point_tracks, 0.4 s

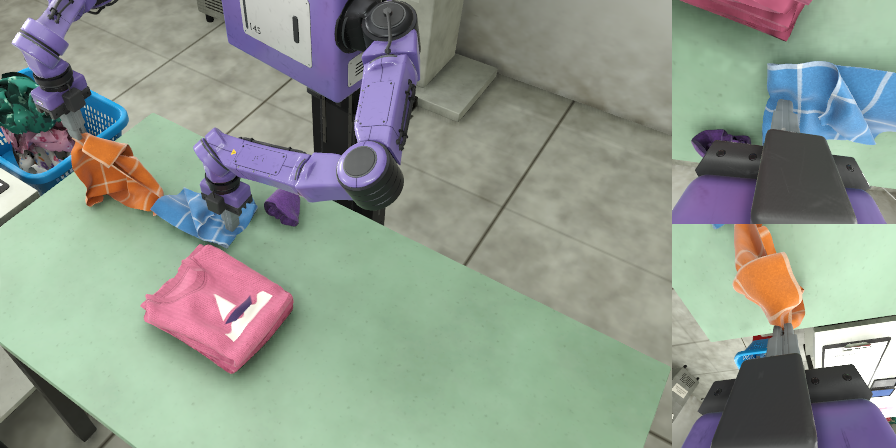R -536 -192 1289, 0 65 76, -54 64 -54, 3. L -225 -2 1344, 0 65 76, -87 -38 32, 0. Base. Camera 1835, 0 -65 -76
0: (56.4, 82.7, 1.198)
1: (80.6, 127.2, 1.295)
2: (72.1, 133.4, 1.283)
10: (223.6, 183.5, 1.253)
11: (227.4, 220.3, 1.348)
12: (234.9, 223.8, 1.341)
base: (0.000, 0.000, 0.000)

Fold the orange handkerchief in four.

0: (55.2, 81.9, 1.197)
1: (79.9, 126.1, 1.296)
2: (70.4, 133.0, 1.282)
10: (224.0, 184.6, 1.255)
11: (228.0, 221.3, 1.350)
12: (235.5, 224.7, 1.343)
